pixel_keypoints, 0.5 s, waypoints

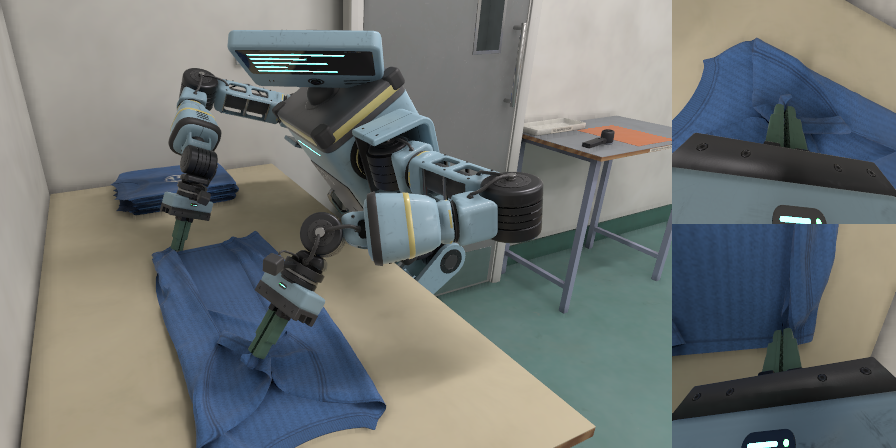R -384 51 1204, -26 96 6, -62 -12 -78, 2. L -123 199 795, -49 87 -6, -64 -32 70, 4. Base. Camera 572, 0 -91 -41

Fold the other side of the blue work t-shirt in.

R354459500345531498340529502 L461587502419677504429691500 B500500500
